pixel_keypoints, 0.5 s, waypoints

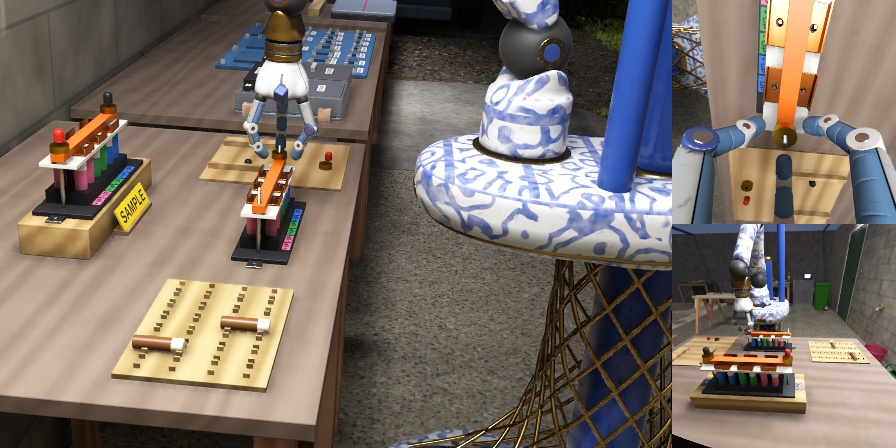R -93 -126 1446, -6 92 40, -88 -23 42, 44, tips 0 -30 147, 26 15 147, -26 15 147. Base. Camera 557, 5 -92 -39

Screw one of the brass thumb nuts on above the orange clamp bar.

R446279500461382521426390478i500500500m500500501 B500500500
